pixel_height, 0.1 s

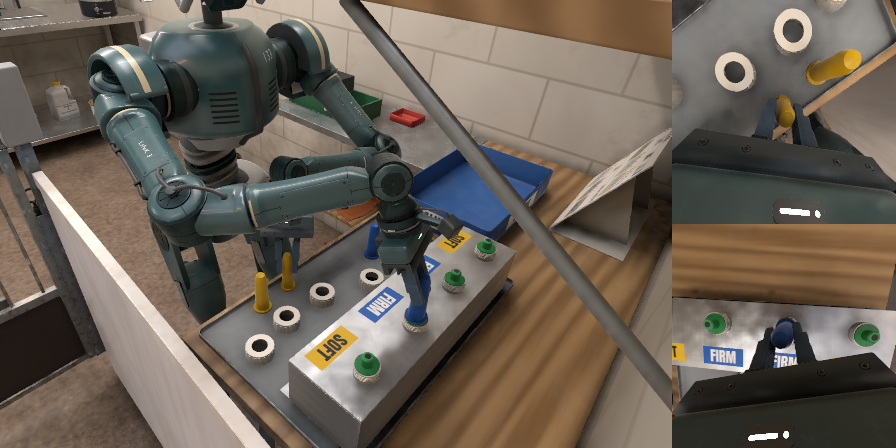R 163 496 510, 35 92 -17, -44 0 -90, 24. L -76 628 708, 1 94 -35, -100 1 0, 22. Base. Camera 690, 3 58 81, 100 -5 0

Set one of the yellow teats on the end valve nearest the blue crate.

R419292192501500501518 L287262072501500500499 B500500500
